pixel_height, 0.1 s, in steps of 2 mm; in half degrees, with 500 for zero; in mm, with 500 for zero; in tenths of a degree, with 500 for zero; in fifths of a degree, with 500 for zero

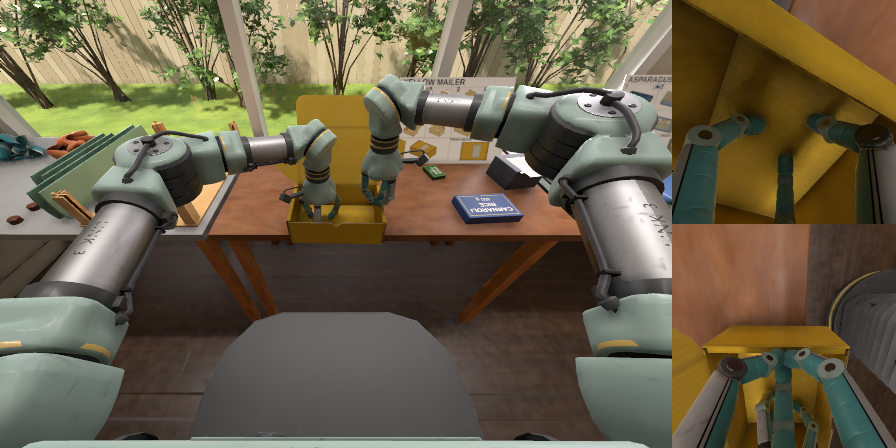R 114 383 456, 7 100 1, -51 4 -86, 0, tips 0 -7 146, 5 4 146, -7 3 147. L -45 464 467, 0 100 2, -84 -1 55, 48, tips 0 35 146, 25 -15 144, -28 -14 145. Base. Head 0 46. Camera 1225, 0 72 69, 100 0 0

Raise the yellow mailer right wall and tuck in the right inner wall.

R377204413498500500541t500527481i467480469m535480466 L320222373498500500510t500502500i506497502m496496502 B500500500
